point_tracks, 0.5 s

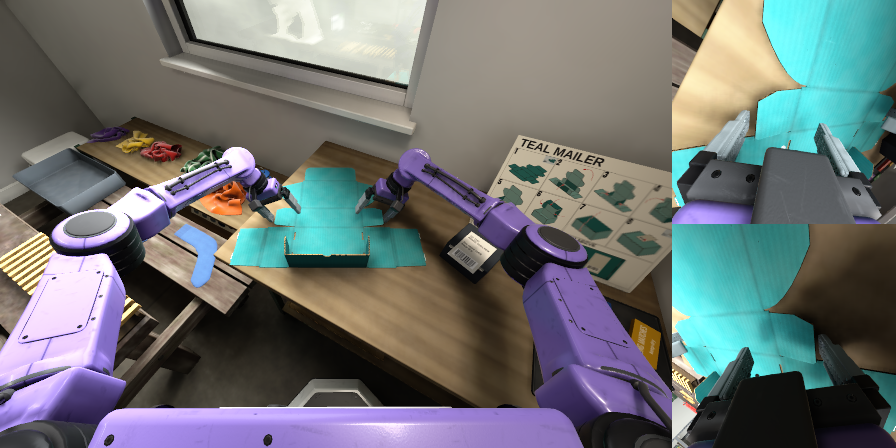R 118 -35 786, -41 56 72, 91 26 33, 94. L -168 -36 788, 42 57 71, 91 -25 -33, 94. Base. Head 0 52. Camera 634, 0 -61 -79
0: (393.7, 187.2, 0.700)
1: (356.1, 207.1, 0.768)
2: (386.7, 216.8, 0.805)
10: (258.9, 186.9, 0.702)
11: (297.9, 207.1, 0.769)
12: (268.2, 216.5, 0.807)
base: (0.000, 0.000, 0.000)
head: (-0.001, 0.908)

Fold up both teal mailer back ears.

0: (388.4, 184.6, 0.692)
1: (350.7, 204.8, 0.759)
2: (381.8, 214.7, 0.797)
10: (264.5, 186.4, 0.698)
11: (303.4, 206.6, 0.764)
12: (273.4, 216.3, 0.803)
